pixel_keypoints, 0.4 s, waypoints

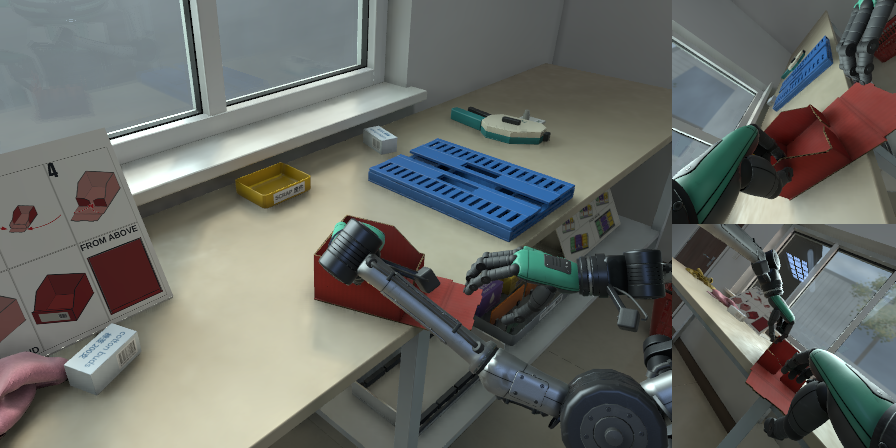R 246 125 909, -60 57 56, -76 -64 -15, 67, tips 15 6 125, 21 89 126, 4 87 125, -13 88 122, -27 87 110. L 35 83 910, -15 61 78, -32 72 -62, 0, tips 16 -43 122, 17 -54 124, 7 -45 63, -10 -43 56, -22 -41 51. Base. Camera 1410, 0 -86 -51

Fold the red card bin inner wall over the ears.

R728618519670688508644632505t500504500i500495500m500496500r500496500l499499499 L535512504519587503523573503t511481490i505525486m500500501r500500500l500500500
